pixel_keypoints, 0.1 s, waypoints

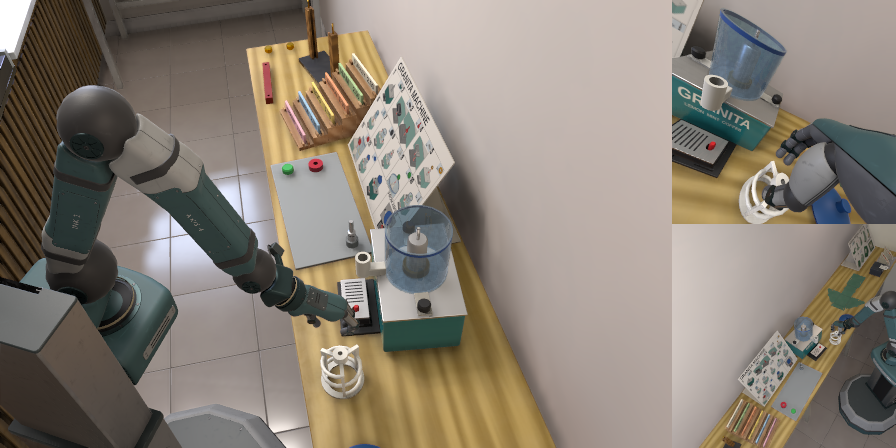R -10 198 1166, 8 58 81, 98 10 -16, 41, tips 15 19 124, 24 75 125, 6 75 125. Base. Camera 1954, -6 -67 -74

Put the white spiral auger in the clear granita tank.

R496639493486673496519684491t500500500i500500500m500500500 B500500500
